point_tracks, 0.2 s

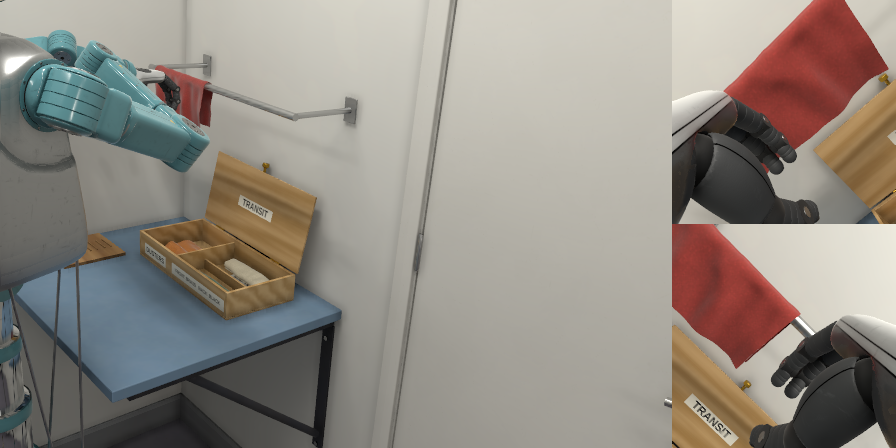R -416 -273 1711, 22 73 64, 62 -61 49, 37, tips 15 21 124, 21 73 126, 4 73 125. L -533 -313 1866, 20 80 56, -74 50 -45, 37, tips 15 -21 124, 21 -73 125, 4 -73 125. Base. Camera 1675, 9 -93 -36
0: (141.4, 65.2, 1.633)
1: (152.1, 115.6, 1.697)
2: (169.9, 102.7, 1.725)
3: (0.015, 0.021, 0.124)
4: (0.021, 0.073, 0.126)
5: (0.004, 0.073, 0.125)
10: (113.7, 60.4, 1.799)
11: (121.3, 107.8, 1.854)
12: (140.3, 98.5, 1.879)
13: (0.015, -0.021, 0.124)
14: (0.021, -0.073, 0.125)
15: (0.004, -0.073, 0.125)
base: (0.000, 0.000, 0.000)

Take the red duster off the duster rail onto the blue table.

0: (141.8, 58.1, 1.641)
1: (153.3, 108.2, 1.705)
2: (171.0, 95.1, 1.732)
3: (0.015, 0.020, 0.124)
10: (113.8, 53.2, 1.802)
11: (122.4, 100.6, 1.858)
12: (141.4, 90.9, 1.883)
13: (0.016, -0.020, 0.125)
